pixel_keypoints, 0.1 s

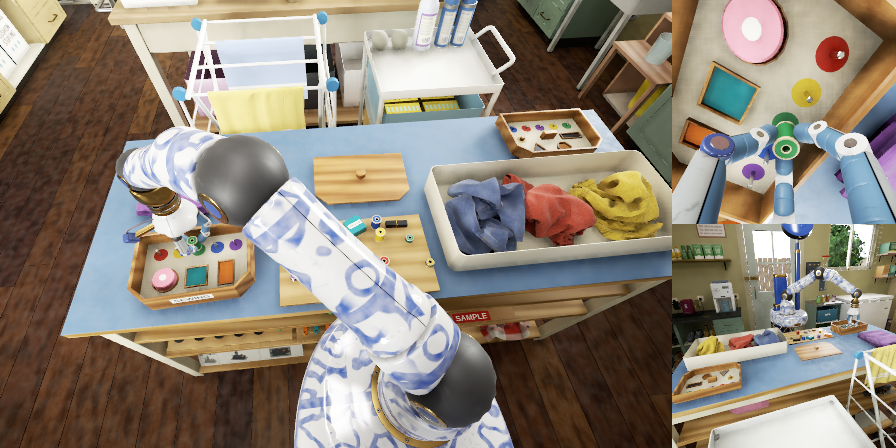R -337 43 782, 0 55 84, -17 -83 54, 19, tips 0 -15 147, 16 10 147, -16 9 146. Base. Camera 738, 0 -54 -84

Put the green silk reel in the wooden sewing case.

R338484507358534511359521501t500509496i488492494m511494495 B500500500
